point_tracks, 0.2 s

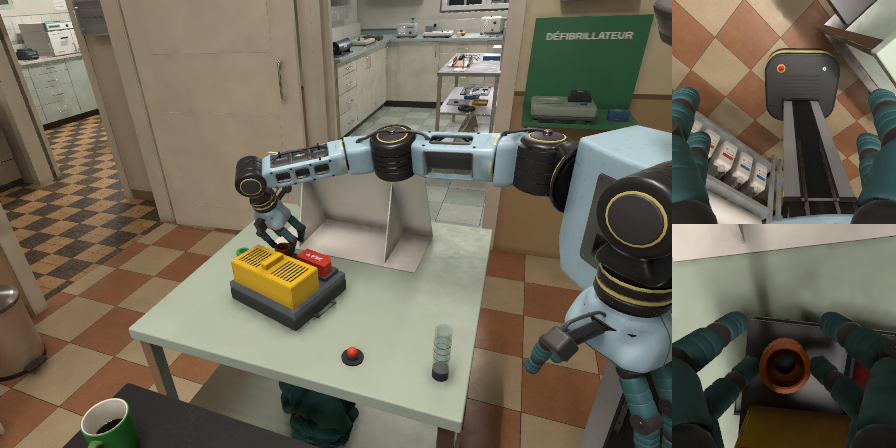R -124 42 1081, 25 65 72, 86 19 -47, 48, tips 19 -33 132, 19 32 131, -19 27 130, -19 -26 130. L 267 182 446, 5 88 47, -39 -41 82, 112, tips 19 66 131, 19 -66 131, -19 -66 131, -19 66 131. Base. Camera 632, -5 -88 -47
0: (267.4, 207.4, 0.994)
1: (274.1, 236.9, 1.097)
2: (296.2, 242.7, 1.065)
3: (0.019, -0.033, 0.132)
4: (0.019, 0.032, 0.131)
5: (-0.019, 0.027, 0.130)
6: (-0.019, -0.026, 0.130)
10: (625.8, 307.8, 0.389)
11: (544.7, 357.0, 0.500)
12: (659.8, 454.6, 0.392)
13: (0.019, 0.066, 0.131)
14: (0.019, -0.066, 0.131)
15: (-0.019, -0.066, 0.131)
16: (-0.019, 0.066, 0.131)
base: (0.000, 0.000, 0.000)

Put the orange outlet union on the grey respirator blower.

0: (269.5, 195.7, 0.990)
1: (271.2, 232.0, 1.081)
2: (294.6, 236.7, 1.052)
5: (-0.019, 0.026, 0.130)
6: (-0.019, -0.027, 0.130)
10: (626.2, 307.8, 0.389)
11: (544.9, 356.9, 0.500)
12: (660.1, 454.6, 0.392)
